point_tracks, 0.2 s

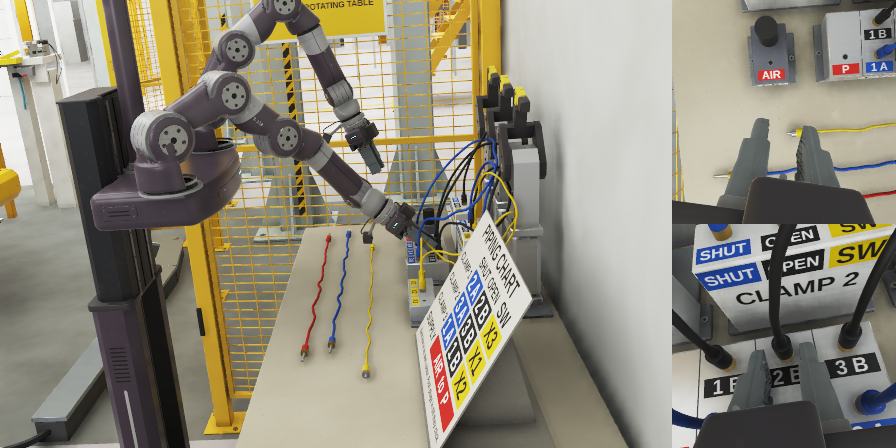R 235 48 1790, 82 56 13, -7 31 -95, 25. L 111 -155 1946, 46 86 23, -30 40 -87, 25. Base. Camera 702, -8 -95 -31
0: (390.2, 215.1, 1.775)
1: (428.5, 239.1, 1.811)
2: (429.6, 245.2, 1.769)
10: (355.6, 126.8, 1.918)
11: (373.7, 168.7, 1.926)
12: (377.8, 163.4, 1.965)
base: (0.000, 0.000, 0.000)

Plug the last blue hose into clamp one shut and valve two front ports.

0: (384.4, 209.0, 1.771)
1: (421.2, 235.3, 1.809)
2: (422.1, 241.3, 1.766)
10: (353.8, 132.3, 1.922)
11: (369.7, 174.8, 1.939)
12: (375.4, 168.0, 1.975)
